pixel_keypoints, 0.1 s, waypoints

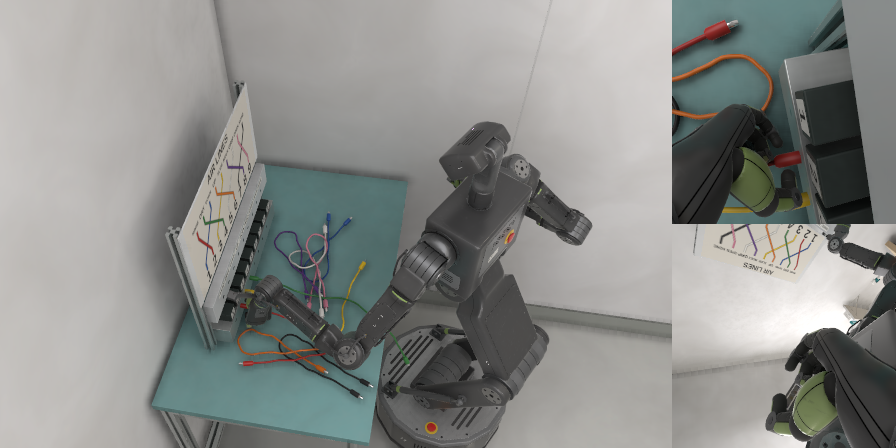R 400 -190 2010, -20 -64 -74, -84 50 -20, 17, tips 17 24 107, 17 69 108, 6 44 74, -10 40 66, -21 39 59. L -283 261 2008, -38 -15 91, 2 -99 -16, 17, tips 17 -24 107, 17 -69 108, 6 -44 74, -10 -41 65, -22 -39 59. Base. Camera 1746, -2 -64 -77

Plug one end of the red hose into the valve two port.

R627447500630404501619414500t500500500i500501500m500500500r500500500l500500500 L421639492411617493411629493t500501499i500499499m500500500r500501500l500500499 B501500500
